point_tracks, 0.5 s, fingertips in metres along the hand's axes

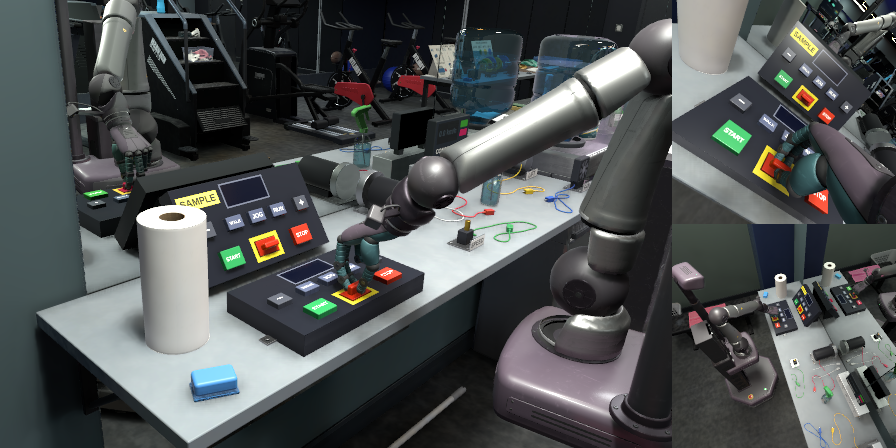R 34 102 1007, -6 93 37, -76 -28 58, 5, tips 14 37 124, 24 57 124, 5 57 124, -10 43 56, -22 41 51. Base. Camera 514, 5 -93 -36
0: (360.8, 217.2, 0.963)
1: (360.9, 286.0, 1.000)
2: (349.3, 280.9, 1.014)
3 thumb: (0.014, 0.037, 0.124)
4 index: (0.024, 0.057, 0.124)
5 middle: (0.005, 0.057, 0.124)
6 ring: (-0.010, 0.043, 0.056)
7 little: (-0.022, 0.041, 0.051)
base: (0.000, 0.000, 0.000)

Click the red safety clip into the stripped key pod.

0: (360.5, 216.4, 0.963)
1: (363.7, 286.2, 0.997)
2: (347.5, 279.3, 1.018)
3 thumb: (0.014, 0.031, 0.124)
4 index: (0.025, 0.063, 0.125)
5 middle: (0.006, 0.063, 0.124)
7 little: (-0.021, 0.041, 0.052)
